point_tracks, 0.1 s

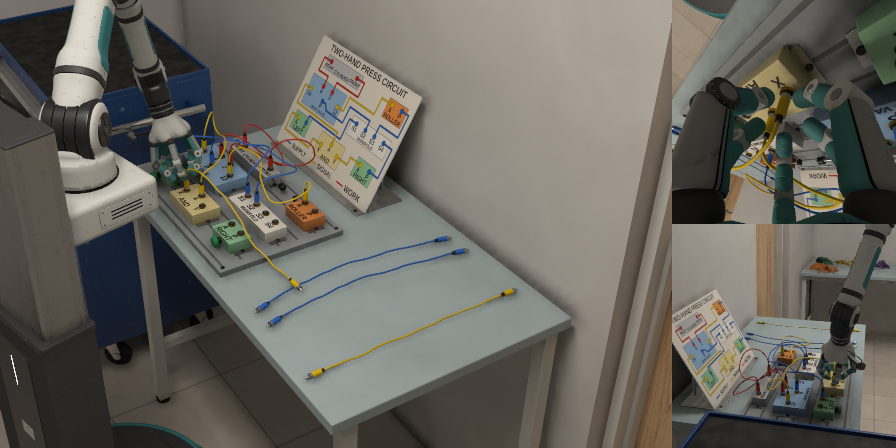R -378 -127 2452, 27 92 30, 87 -36 33, 39, tips 0 -28 147, 26 -8 147, 16 22 146, -16 22 147, -26 -8 147. Base. Camera 1346, 0 -83 -55
0: (166.6, 125.7, 2.417)
1: (171.0, 175.7, 2.443)
2: (192.9, 167.5, 2.462)
3: (0.000, -0.028, 0.147)
4: (0.026, -0.008, 0.147)
5: (0.016, 0.022, 0.146)
6: (-0.016, 0.022, 0.147)
7: (-0.026, -0.008, 0.147)
base: (0.000, 0.000, 0.000)

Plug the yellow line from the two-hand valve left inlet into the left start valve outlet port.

0: (166.8, 125.7, 2.417)
1: (170.7, 175.9, 2.442)
2: (193.6, 167.4, 2.462)
3: (0.000, -0.029, 0.147)
4: (0.027, -0.009, 0.147)
5: (0.017, 0.023, 0.146)
6: (-0.017, 0.023, 0.147)
7: (-0.027, -0.009, 0.147)
